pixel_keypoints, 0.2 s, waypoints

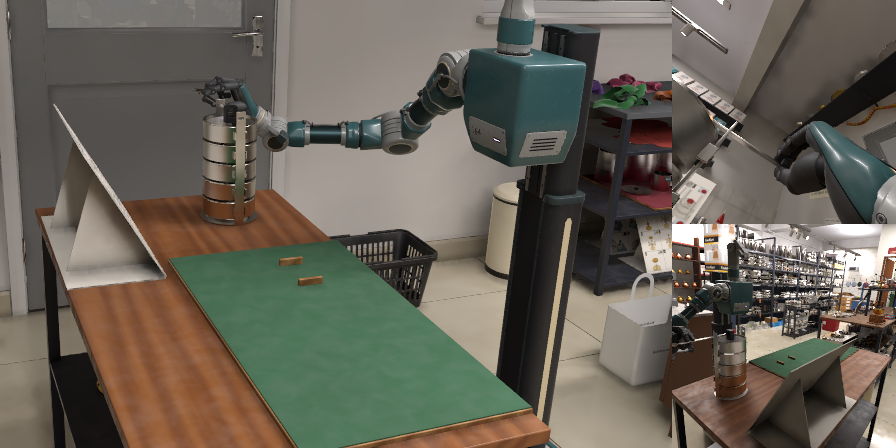R -313 -313 2205, -89 7 -45, 9 -94 -33, 0, tips 15 39 124, 24 53 125, 6 53 123, -10 43 56, -22 42 51. Base. Camera 737, 5 -94 -34

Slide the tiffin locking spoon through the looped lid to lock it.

R420310493374319493375302492t499509497i499496498m499494497r500499500l500500500 B500500500
